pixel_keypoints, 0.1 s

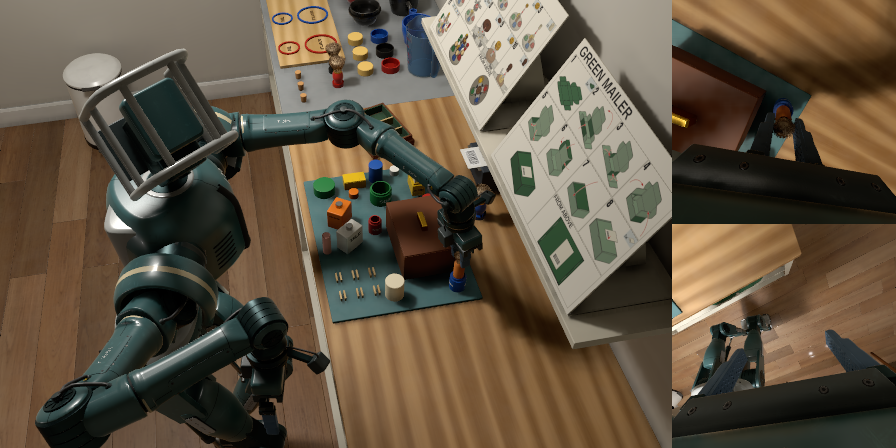R -101 291 1276, 4 69 73, -4 73 -68, 110. L 277 73 1678, 15 64 76, 41 65 -63, 26. Base. Camera 2242, -4 -69 -73

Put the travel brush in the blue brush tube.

R432695500 L621499503625555508620545498 B500500500
